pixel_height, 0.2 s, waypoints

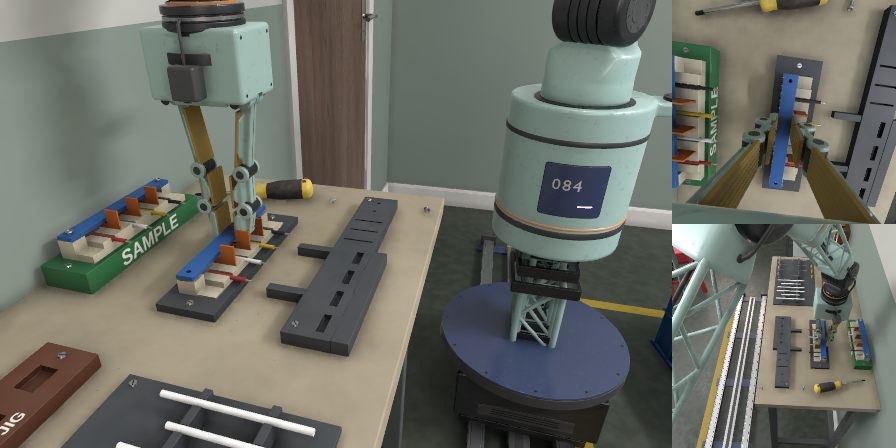R -144 284 569, 0 100 1, 95 0 -30, 21. Base. Camera 336, -1 46 89, 100 2 0

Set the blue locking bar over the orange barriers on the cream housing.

R231220049500500500495
